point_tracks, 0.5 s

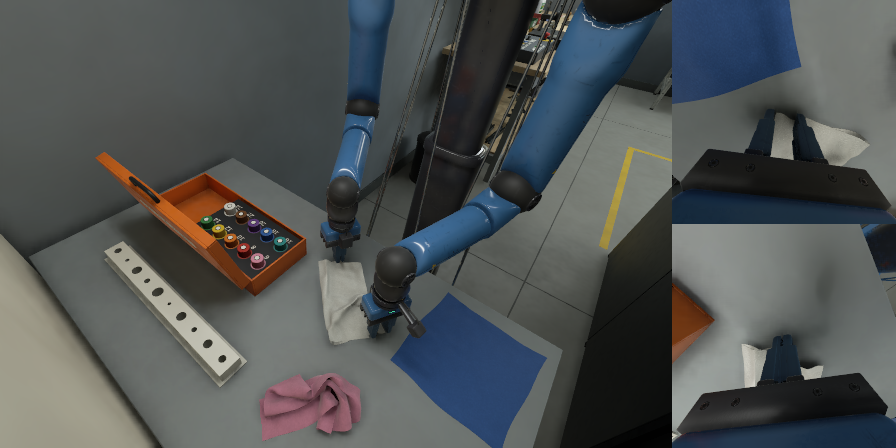R 8 90 906, -4 73 68, 93 -23 30, 2. L 101 240 750, -4 73 69, -93 22 -29, 28. Base. Camera 701, 4 -73 -69
0: (339.9, 223.9, 0.825)
1: (334.1, 256.3, 0.903)
2: (341.3, 254.3, 0.909)
10: (386.3, 297.3, 0.668)
11: (369.1, 330.0, 0.743)
12: (387.7, 323.6, 0.757)
base: (0.000, 0.000, 0.000)

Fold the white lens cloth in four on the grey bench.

0: (339.9, 224.5, 0.826)
1: (334.4, 256.6, 0.905)
2: (341.2, 254.7, 0.911)
10: (385.9, 298.8, 0.672)
11: (369.4, 331.0, 0.748)
12: (386.7, 325.0, 0.761)
